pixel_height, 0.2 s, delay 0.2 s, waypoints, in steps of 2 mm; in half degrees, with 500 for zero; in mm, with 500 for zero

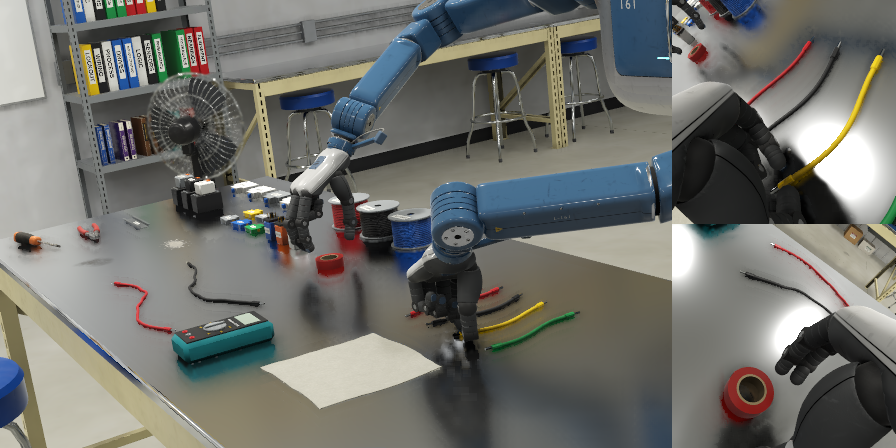R -96 593 2233, 3 100 -7, -87 -1 -50, 86, tips 21 13 177, 34 120 178, 9 120 178, -14 57 94, -30 56 84. L 134 649 1681, 0 100 1, 15 1 -99, 9, tips 24 -44 155, 25 -88 156, 9 -62 105, -14 -57 94, -30 -56 85. Camera 1547, -3 25 97, 99 13 0

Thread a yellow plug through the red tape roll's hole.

R325245472500501500501t500499500i500501500m500500500r500500500l501500499 L463336448500499499501t500499499i499497502m500500501r500500500l500500500
